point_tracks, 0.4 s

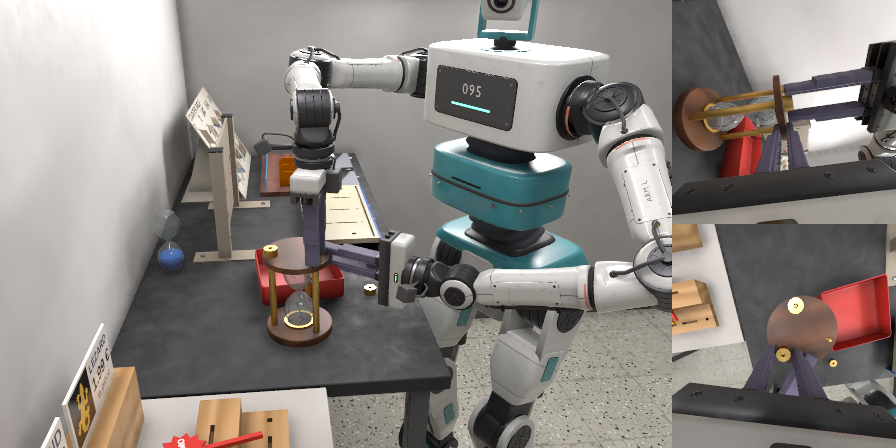R -37 52 990, 0 91 42, 21 -41 89, 35. L -19 53 1041, -88 -20 44, 0 -91 -42, 10. Base. Camera 645, 0 -91 -42
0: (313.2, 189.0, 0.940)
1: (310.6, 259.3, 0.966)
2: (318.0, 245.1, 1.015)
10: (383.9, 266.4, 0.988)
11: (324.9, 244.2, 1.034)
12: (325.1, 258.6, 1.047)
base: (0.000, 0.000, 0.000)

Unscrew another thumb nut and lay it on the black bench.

0: (313.5, 188.6, 0.940)
1: (300.5, 255.2, 0.978)
2: (328.4, 248.4, 1.002)
10: (383.9, 266.2, 0.988)
11: (325.0, 245.8, 1.036)
12: (325.0, 256.1, 1.045)
